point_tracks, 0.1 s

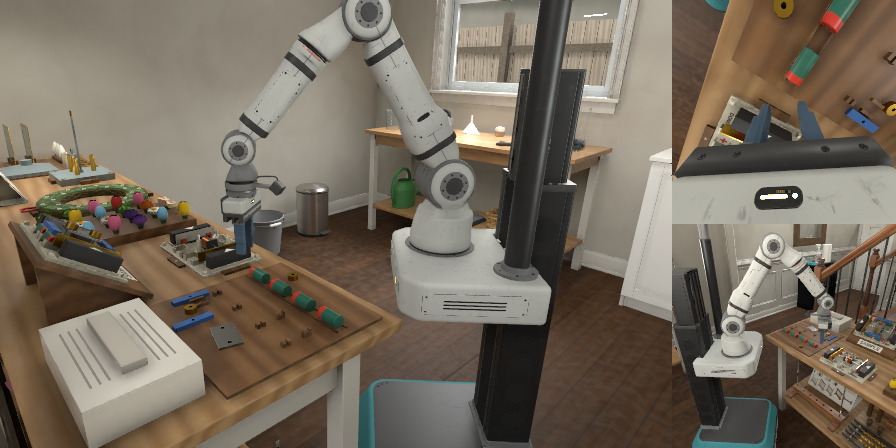R -208 49 1032, -1 94 33, -18 33 -93, 35. Base. Camera 459, 0 -94 -33
0: (240.9, 193.8, 0.992)
1: (248.3, 240.1, 1.058)
2: (239.5, 249.0, 1.007)
base: (0.000, 0.000, 0.000)

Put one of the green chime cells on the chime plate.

0: (249.4, 197.2, 0.971)
1: (261.2, 245.2, 1.031)
2: (243.7, 252.8, 0.989)
